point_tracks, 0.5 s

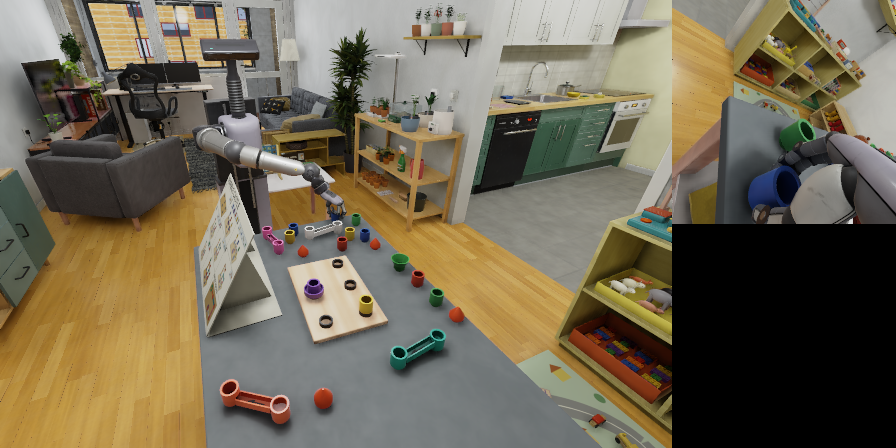R -1 -33 1293, 1 87 50, 93 18 -32, 29, tips 13 17 104, 20 58 105, 5 59 105, -8 34 55. Base. Camera 636, 0 -87 -49
0: (334.7, 187.4, 1.233)
1: (329.3, 213.8, 1.301)
2: (340.5, 215.8, 1.285)
3: (0.013, 0.017, 0.104)
4: (0.020, 0.058, 0.105)
5: (0.005, 0.059, 0.105)
6: (-0.008, 0.034, 0.055)
base: (0.000, 0.000, 0.000)

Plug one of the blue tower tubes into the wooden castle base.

0: (334.9, 178.8, 1.218)
1: (331.4, 206.3, 1.283)
2: (338.8, 207.6, 1.273)
3: (0.015, 0.043, 0.096)
4: (0.018, 0.045, 0.101)
5: (0.004, 0.046, 0.100)
6: (-0.008, 0.034, 0.051)
